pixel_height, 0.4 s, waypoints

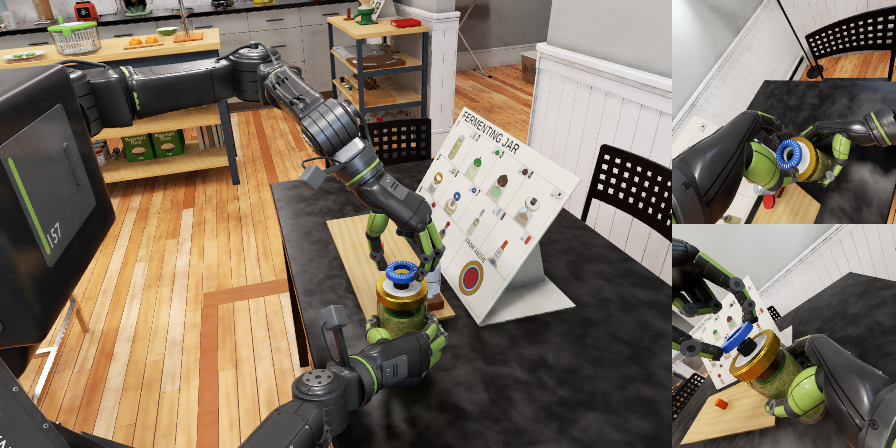R 68 519 589, 8 27 96, 100 0 -8, 69, tips 15 5 125, 21 89 126, 4 90 126, -13 91 122, -28 87 109. L 67 414 589, 0 100 0, -92 0 40, 42, tips 15 -19 124, 24 -76 125, 6 -76 125, -10 -43 56, -22 -41 51. Base. Camera 610, -3 50 87, 100 7 0

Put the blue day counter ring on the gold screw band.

R401321090500500500485t501528497i500487500m500491499r500497500l500501500 L400269187500500500486t500488498i499506499m500505499r500500500l500500500 B500500500
